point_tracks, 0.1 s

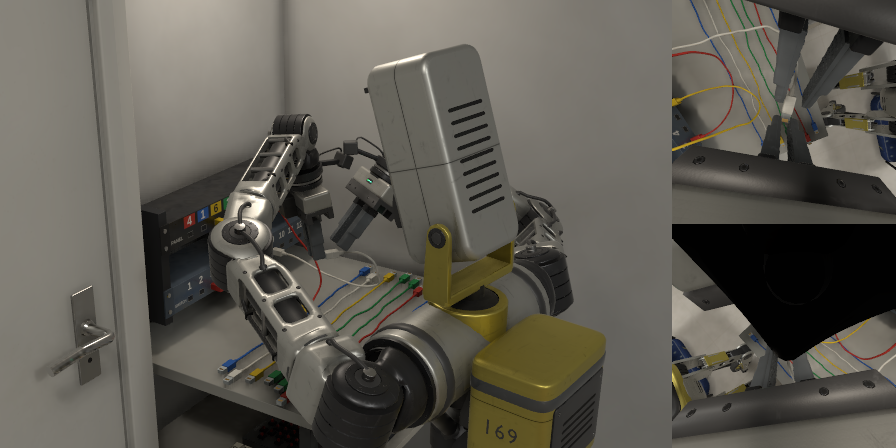R 10 26 1611, -59 80 5, -39 -34 85, 20. L -34 43 1600, 16 89 43, 39 34 -85, 10. Base. Camera 832, 0 -93 -37
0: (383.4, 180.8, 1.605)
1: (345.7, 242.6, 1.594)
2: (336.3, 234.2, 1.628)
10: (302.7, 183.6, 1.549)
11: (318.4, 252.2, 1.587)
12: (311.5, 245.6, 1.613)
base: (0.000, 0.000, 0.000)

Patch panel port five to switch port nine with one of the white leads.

0: (378.6, 187.8, 1.606)
1: (340.9, 249.6, 1.595)
2: (331.6, 241.1, 1.629)
10: (302.9, 183.7, 1.549)
11: (317.4, 251.3, 1.591)
12: (312.8, 246.9, 1.609)
base: (0.000, 0.000, 0.001)
